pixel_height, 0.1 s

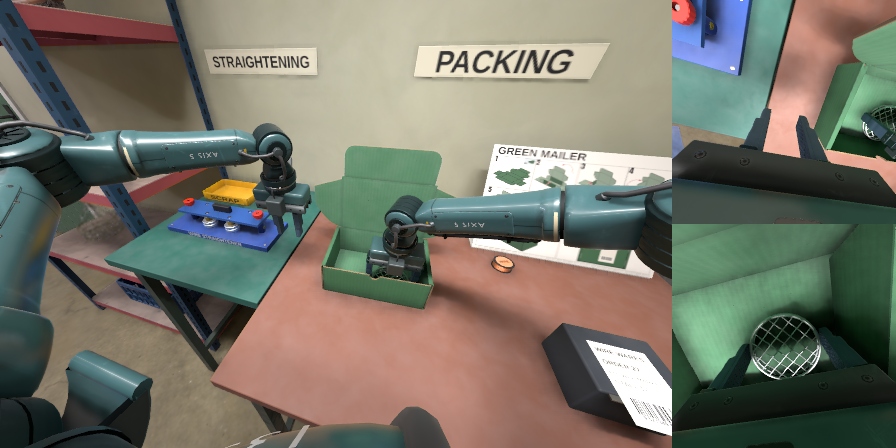R 136 436 375, 3 99 15, 97 0 -23, 94. L -111 328 432, 2 100 10, 97 0 -24, 36. Base. Camera 454, 0 59 81, 100 0 0

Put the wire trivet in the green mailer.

R389277017500500500515 L289229126 B500500500
